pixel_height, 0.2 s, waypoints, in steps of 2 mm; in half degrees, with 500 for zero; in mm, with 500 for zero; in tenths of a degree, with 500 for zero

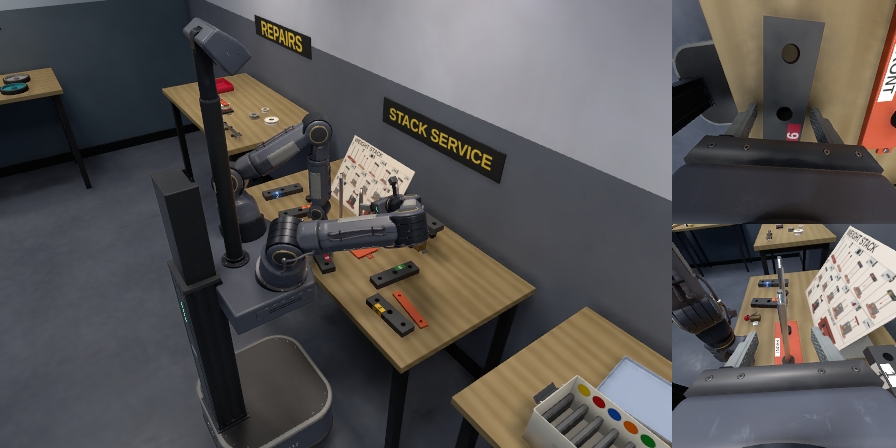R 132 925 1432, -50 42 76, 83 0 55, 76. L -61 1162 1414, 0 100 -1, 93 0 37, 76. Base. Camera 1897, 0 58 81, 100 0 0

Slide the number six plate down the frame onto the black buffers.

R371202486 L320255367500500500472 B499499500
